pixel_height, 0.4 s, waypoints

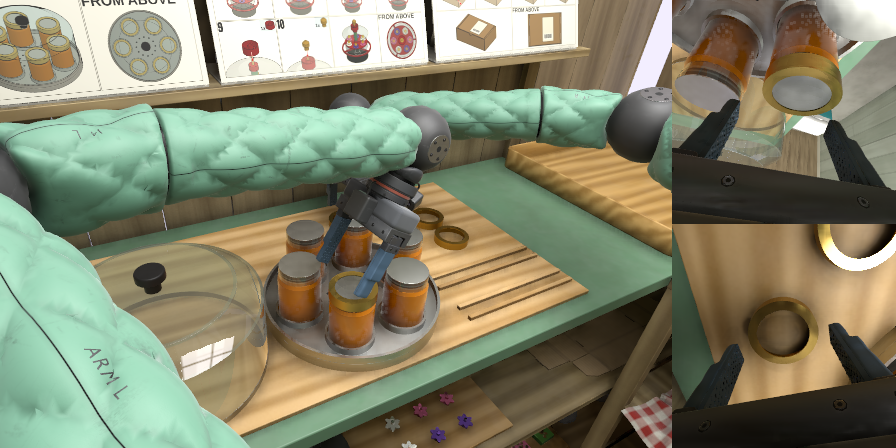R 34 509 861, -1 100 -1, 60 -1 -80, 84. L 22 404 510, -45 83 -32, 57 -1 -82, 83. Base. Camera 559, 2 54 84, 100 -3 0

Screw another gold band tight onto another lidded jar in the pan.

R345208050501500499500 L349270159481400512509 B500500500
